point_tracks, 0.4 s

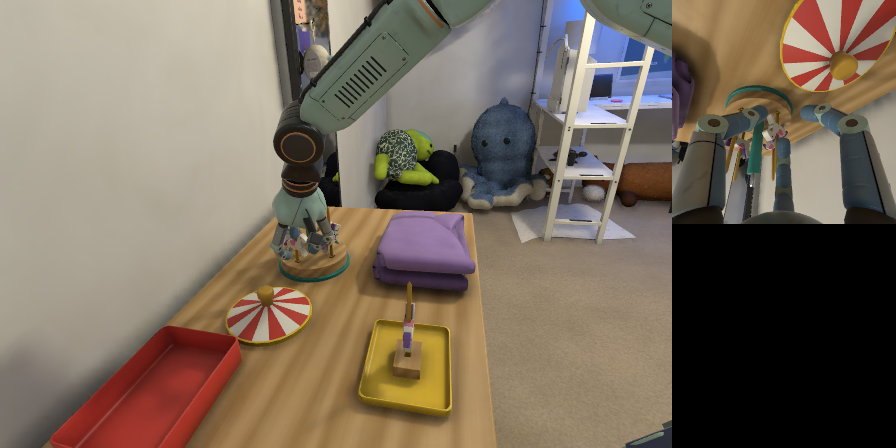R -74 40 718, -9 69 72, -98 -20 6, 44, tips 0 -30 147, 26 15 147, -26 15 146. Base. Camera 464, -7 -90 -43
0: (298.6, 198.4, 0.632)
1: (313.3, 246.9, 0.716)
2: (281.5, 240.3, 0.720)
3: (0.000, -0.030, 0.147)
4: (0.026, 0.015, 0.147)
5: (-0.026, 0.015, 0.146)
base: (0.000, 0.000, 0.000)

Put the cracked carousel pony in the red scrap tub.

0: (305.8, 184.6, 0.651)
1: (326.6, 225.7, 0.745)
2: (295.0, 228.4, 0.743)
3: (0.000, -0.029, 0.147)
5: (-0.026, 0.014, 0.146)
